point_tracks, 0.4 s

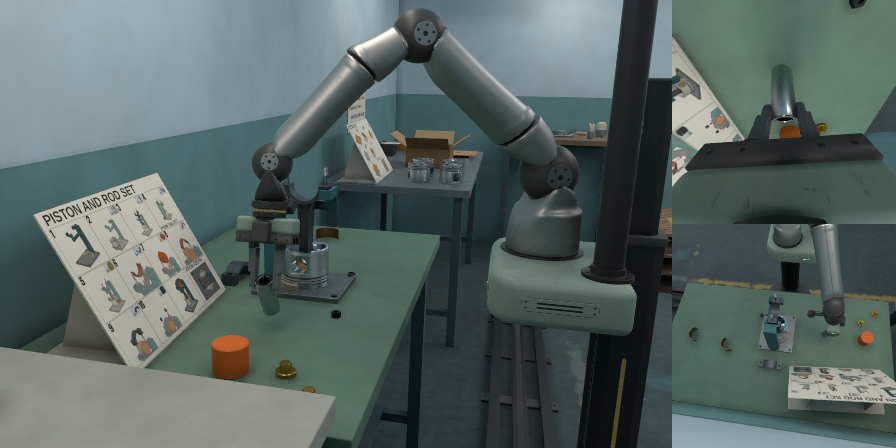R -133 109 1175, -6 100 2, 96 7 -26, 35. Camera 1269, 1 -97 -24
0: (267.9, 217.0, 1.172)
1: (250.7, 279.3, 1.182)
2: (277.9, 281.9, 1.168)

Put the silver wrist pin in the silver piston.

0: (267.2, 224.3, 1.177)
1: (263.7, 276.3, 1.240)
2: (284.8, 278.4, 1.228)
